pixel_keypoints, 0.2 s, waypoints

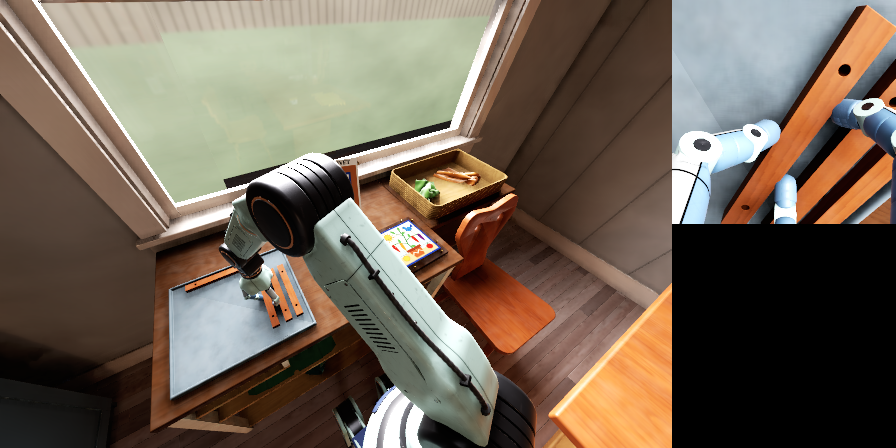R -236 235 736, 0 69 72, 89 -33 32, 51, tips 0 -12 146, 38 23 147, -38 23 147. Base. Camera 717, 0 -69 -72

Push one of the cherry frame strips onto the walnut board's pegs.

R418576500419610503436599497t500506499i498497499m501496500 B500500500
